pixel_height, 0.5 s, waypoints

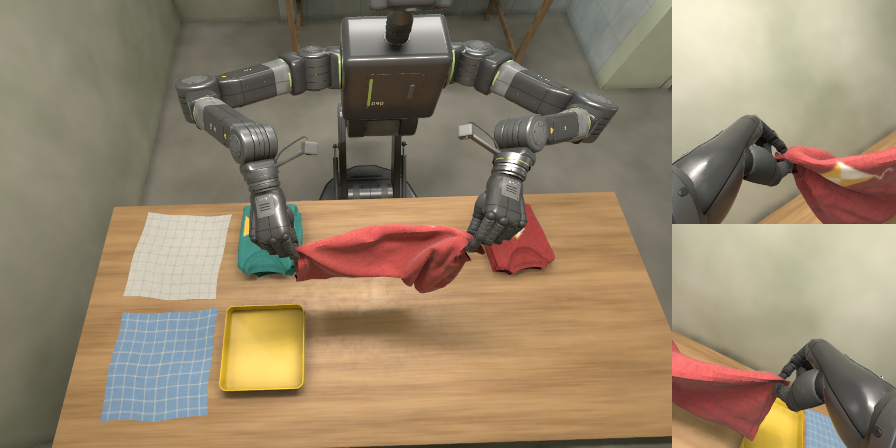R -87 672 251, 26 91 -32, 3 -34 -94, 0, tips 16 38 123, 16 55 124, 7 45 63, -10 43 56, -22 42 51. L 246 632 252, -33 79 -52, 12 58 81, 0, tips 15 -39 123, 16 -56 125, 7 -45 63, -10 -43 56, -22 -42 51. Base. Camera 1074, -1 91 42, 100 1 0

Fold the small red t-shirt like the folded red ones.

R297247395503500500500t500511496i502490496m500500500r500500500l500500501 L470239434505498499500t501489496i502511496m500500500r500500500l501501500 B500500500
